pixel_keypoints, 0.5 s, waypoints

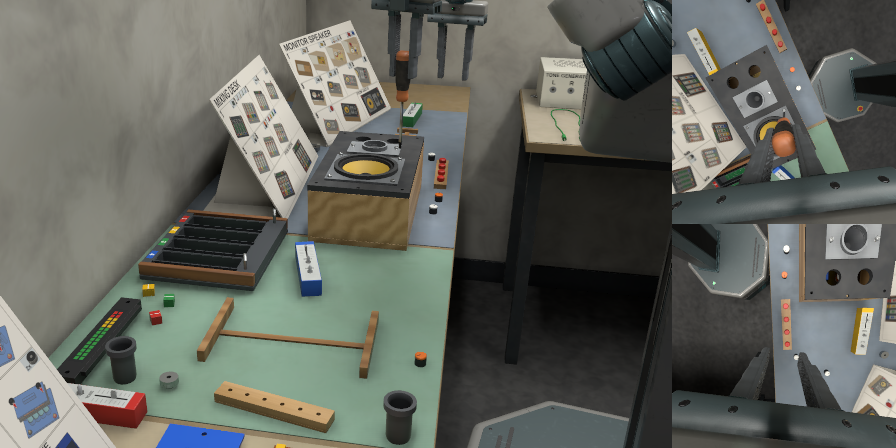R 276 -355 1763, -1 91 42, -94 -16 31, 46. L 135 -307 1499, -1 91 42, 88 21 -43, 29. Base. Camera 1451, 1 -91 -42

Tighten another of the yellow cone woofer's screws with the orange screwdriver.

R619197500629276500602273500 L568196507570288511561285502 B500500500
